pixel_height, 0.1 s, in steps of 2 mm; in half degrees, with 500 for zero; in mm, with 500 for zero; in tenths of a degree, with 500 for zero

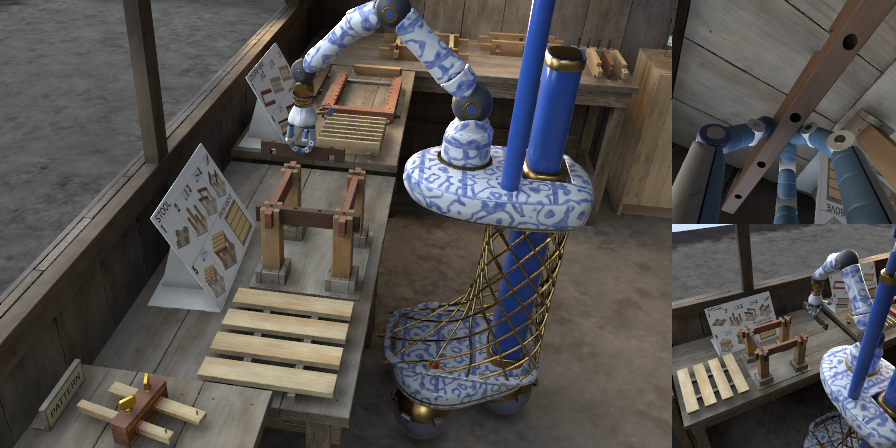R -81 892 1885, -1 100 2, -16 2 -99, 10, tips 0 -20 146, 5 8 142, -6 8 142. Base. Camera 1816, 1 53 85, 100 -3 0

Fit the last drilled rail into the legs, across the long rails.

R308147475501500499496t500525486i482484484m518485485 B500500500
